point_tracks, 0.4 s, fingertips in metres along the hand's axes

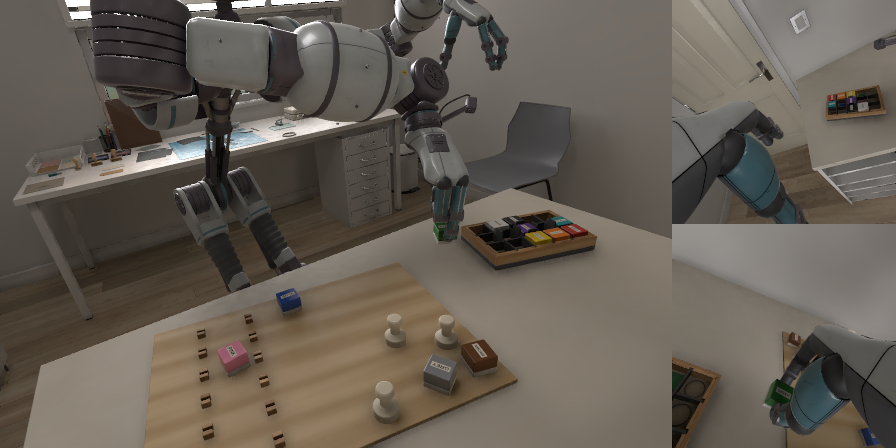R 193 1 678, 9 90 42, 2 42 -91, 16, tips 22 33 153, 23 83 155, 9 55 81. L 341 -414 981, 10 89 45, -70 -26 67, 119, tips 22 14 152, 30 -130 154, 6 -130 154. Camera 425, -10 -89 -44
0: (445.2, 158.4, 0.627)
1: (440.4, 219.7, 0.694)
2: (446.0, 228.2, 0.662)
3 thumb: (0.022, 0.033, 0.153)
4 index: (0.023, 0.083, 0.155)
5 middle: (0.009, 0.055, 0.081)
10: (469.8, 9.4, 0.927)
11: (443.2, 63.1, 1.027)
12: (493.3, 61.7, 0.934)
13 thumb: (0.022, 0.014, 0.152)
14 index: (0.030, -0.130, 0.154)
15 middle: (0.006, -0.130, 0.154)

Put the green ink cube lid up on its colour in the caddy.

0: (500.8, 149.5, 0.642)
1: (492.9, 212.3, 0.700)
2: (498.8, 216.6, 0.682)
3 thumb: (0.022, 0.039, 0.152)
4 index: (0.024, 0.077, 0.154)
5 middle: (0.009, 0.054, 0.082)
10: (469.7, 9.4, 0.928)
11: (443.1, 63.1, 1.028)
12: (493.2, 61.7, 0.935)
